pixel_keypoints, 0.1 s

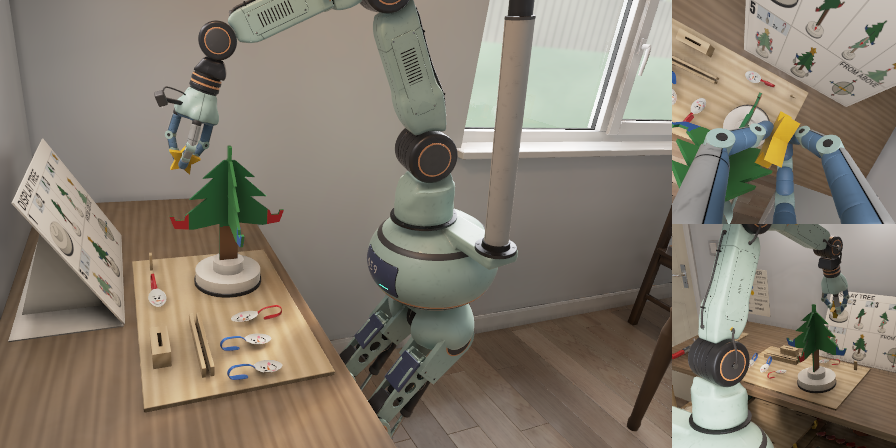R -322 -136 1046, -36 89 27, -35 -39 85, 8, tips 0 -22 147, 5 5 146, -6 5 145. Base. Camera 1372, 9 -92 -39

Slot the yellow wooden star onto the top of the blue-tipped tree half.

R375297490357381491354376481t500518492i484488488m516489488 B500500500
